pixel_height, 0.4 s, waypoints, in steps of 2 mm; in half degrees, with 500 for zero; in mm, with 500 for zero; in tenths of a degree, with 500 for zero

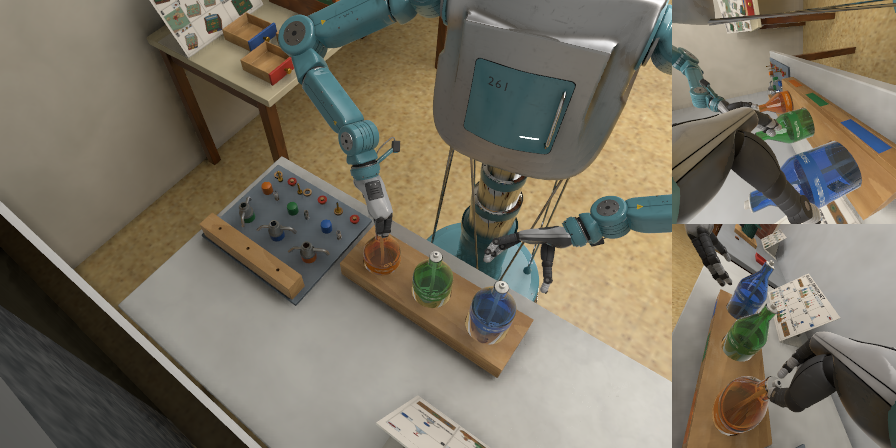R 20 955 653, 1 100 -6, 23 -6 -97, 9, tips 15 30 124, 15 63 125, 7 43 68. L 308 983 533, -51 58 -64, 78 0 -63, 96, tips 16 19 119, 21 -113 120, 4 -113 122. Base. Camera 1896, -7 82 57, 100 9 0

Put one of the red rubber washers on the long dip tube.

R380222479500500500502t500497500i500504500m500500503 Lt500501500i500500500m500500500 B500500500
